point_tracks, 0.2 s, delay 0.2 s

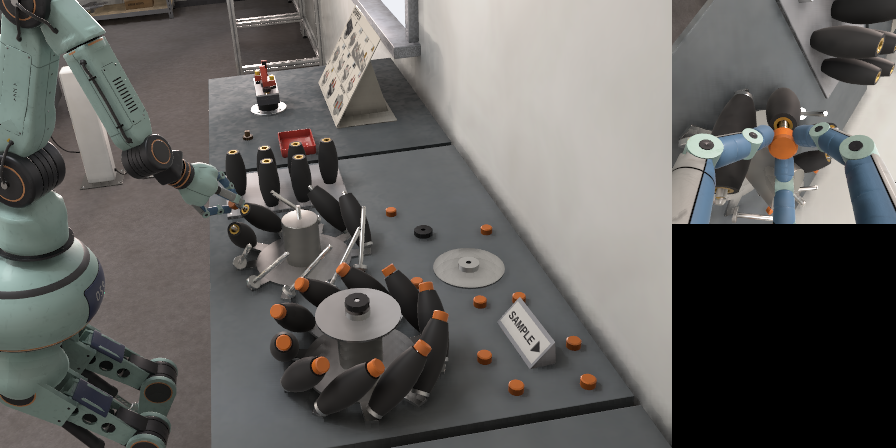R -228 -49 1615, 55 32 77, 67 -72 -17, 20, tips 0 -19 146, 15 9 146, -15 9 146. Base. Camera 895, -7 -86 -51
0: (193.4, 180.9, 1.522)
1: (225.6, 207.5, 1.618)
2: (237.2, 194.4, 1.612)
3: (0.000, -0.019, 0.146)
4: (0.015, 0.009, 0.146)
5: (-0.015, 0.009, 0.146)
base: (0.000, 0.000, 0.000)

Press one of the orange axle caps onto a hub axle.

0: (197.0, 182.6, 1.527)
1: (230.3, 206.3, 1.623)
2: (237.7, 198.2, 1.619)
3: (0.000, -0.005, 0.139)
4: (-0.004, -0.002, 0.135)
5: (0.002, -0.002, 0.136)
